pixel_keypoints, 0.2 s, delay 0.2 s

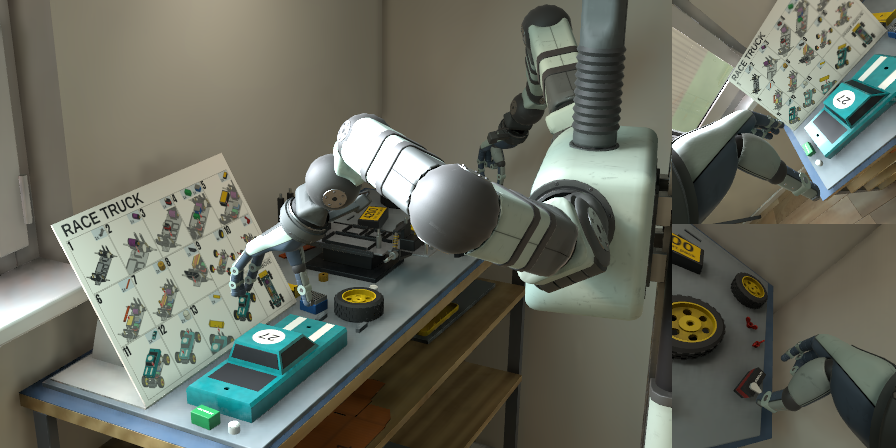R 344 -103 2225, 0 94 34, -45 -30 84, 36, tips 13 6 105, 13 73 106, 5 36 63, -9 34 55. L -81 93 1366, 1 94 35, 88 16 -44, 81, tips 13 10 103, 18 -89 104, 3 -89 105, -11 -90 102. Base. Camera 772, -1 -94 -35

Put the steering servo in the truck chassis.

R655370503659452504645442504t500500500i500500500m500501499r500500500 L437477500
